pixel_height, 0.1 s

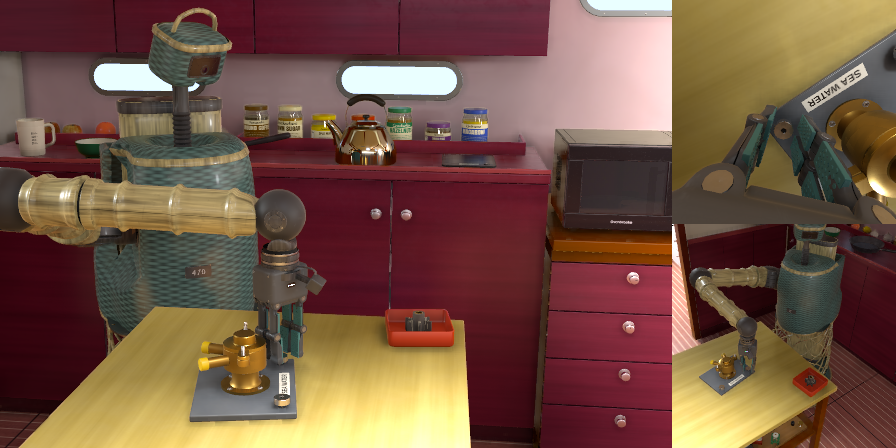R -93 566 1386, 0 100 0, -73 0 -68, 31. Base. Camera 610, 0 24 97, 100 0 0

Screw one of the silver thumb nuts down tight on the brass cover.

R280350036500500500500 B500500500
